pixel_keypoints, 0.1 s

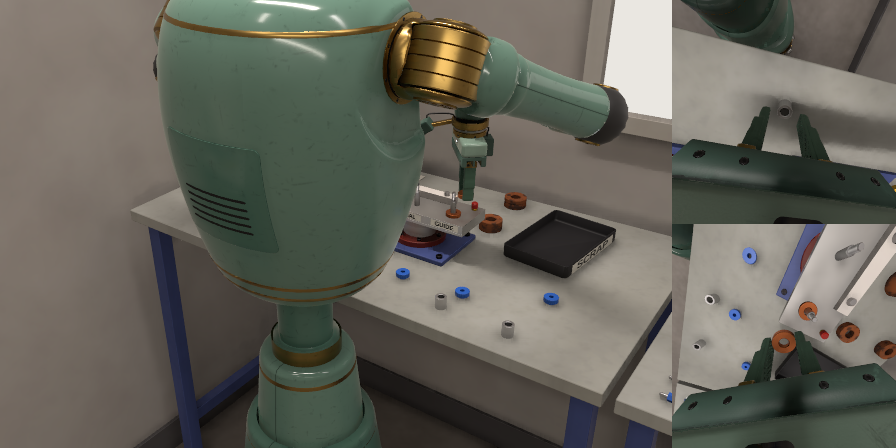R 259 -67 1479, 3 89 46, -3 -46 89, 30. L -86 19 1600, 3 89 46, -79 -26 55, 38. Base. Camera 798, -3 -89 -46

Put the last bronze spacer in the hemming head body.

R616343516614429524612424505 L456436500
